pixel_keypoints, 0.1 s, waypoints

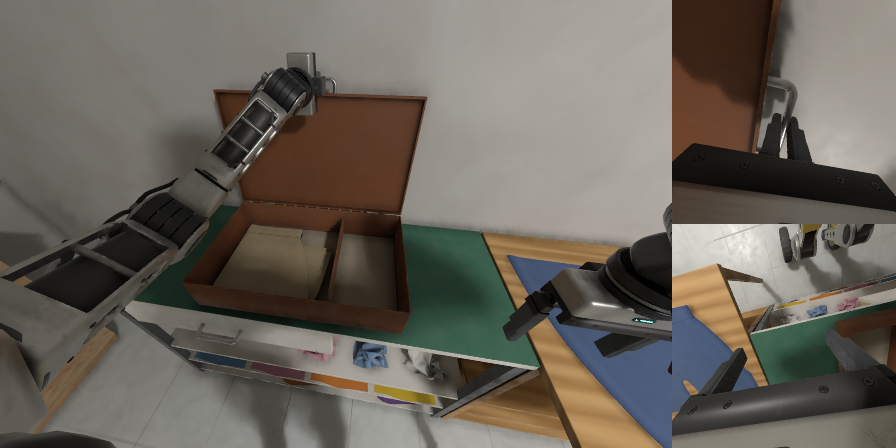R 311 159 313, 0 74 67, -98 -12 13, 110. L -50 -357 555, 20 -62 76, 0 -78 -63, 10. Base. Head 10 42. Camera 579, 0 -74 -67

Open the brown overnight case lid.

R798601497 L464293517479273515480289507 B500500500 E502500
